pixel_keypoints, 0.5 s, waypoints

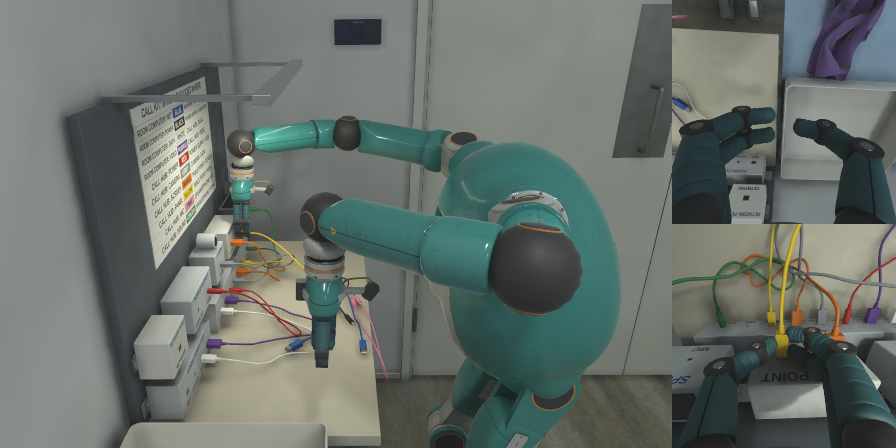R -248 16 1379, -3 93 36, 2 36 -93, 8, tips 0 -15 145, 12 10 146, -12 10 146. L -21 208 814, -3 93 37, -1 37 -93, 17, tips 0 18 129, 12 -17 130, -12 -17 130. Base. Camera 682, -1 -93 -38

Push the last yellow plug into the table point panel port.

R401444500403504497402509503t500534479i500474485m500474485 L486595500485706499486682504t500499499i500499501m500499500 B501500500
